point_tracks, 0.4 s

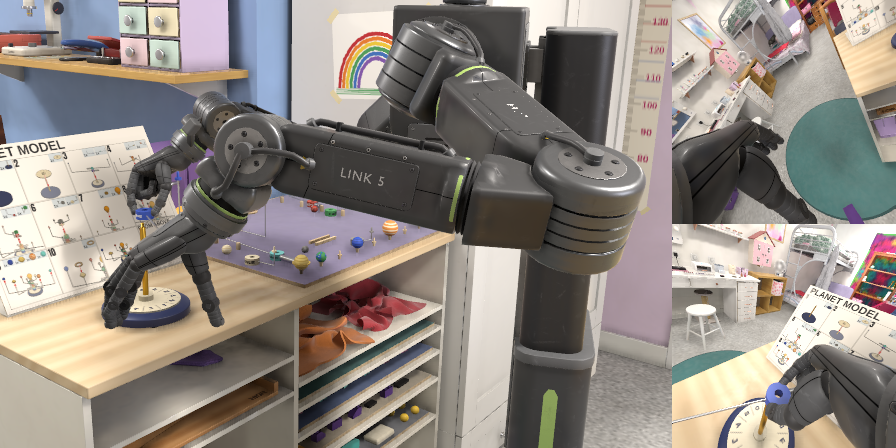R -322 -25 1326, -13 98 -17, -97 -9 23, 14, tips 14 21 104, 13 57 105, 5 38 53, -8 36 47, -18 35 43. L -171 92 799, -2 96 27, 100 4 -7, 81, tips 13 10 103, 18 -89 104, 3 -90 105, -11 -90 102, -24 -88 86. Base. Camera 525, 2 -96 -27
0: (155.8, 139.9, 1.347)
1: (153.3, 209.0, 1.322)
2: (134.8, 207.4, 1.330)
3: (0.014, 0.021, 0.104)
4: (0.013, 0.057, 0.105)
5: (0.005, 0.038, 0.053)
6: (-0.008, 0.036, 0.047)
7: (-0.018, 0.035, 0.043)
10: (162.6, 199.3, 0.767)
11: (215.7, 316.6, 0.796)
12: (118.4, 311.5, 0.803)
13: (0.013, 0.010, 0.103)
14: (0.018, -0.089, 0.104)
15: (0.003, -0.090, 0.105)
16: (-0.011, -0.090, 0.102)
17: (-0.024, -0.088, 0.086)
base: (0.000, 0.000, 0.000)

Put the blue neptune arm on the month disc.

0: (154.0, 144.7, 1.343)
1: (147.2, 213.6, 1.319)
2: (136.3, 212.6, 1.324)
3: (0.015, 0.037, 0.100)
4: (0.015, 0.042, 0.100)
7: (-0.018, 0.034, 0.044)
10: (162.7, 199.2, 0.767)
11: (215.7, 316.5, 0.796)
12: (118.4, 311.4, 0.803)
